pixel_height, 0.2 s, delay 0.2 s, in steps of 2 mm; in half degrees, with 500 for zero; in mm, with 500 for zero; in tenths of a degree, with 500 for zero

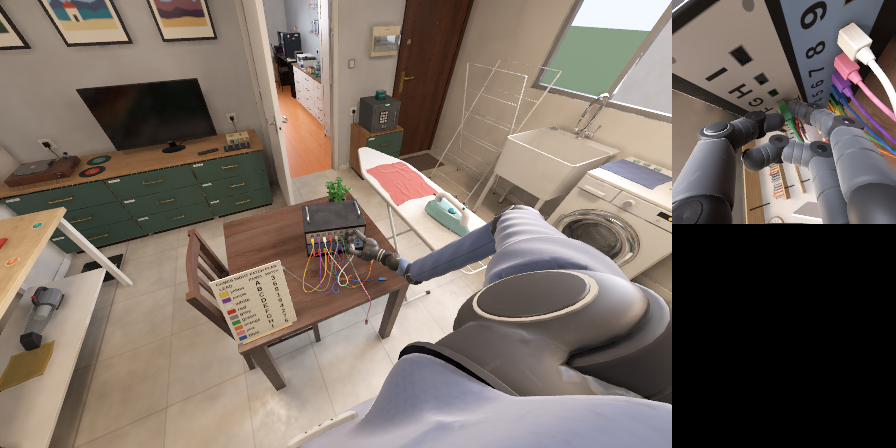R 36 841 777, -84 2 55, -26 86 -44, 0, tips 0 -10 166, 15 14 177, -15 -25 119. Base. Camera 1738, 0 69 72, 100 0 0

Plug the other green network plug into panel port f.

R343238449499496496500t500509496i500484493m500500500
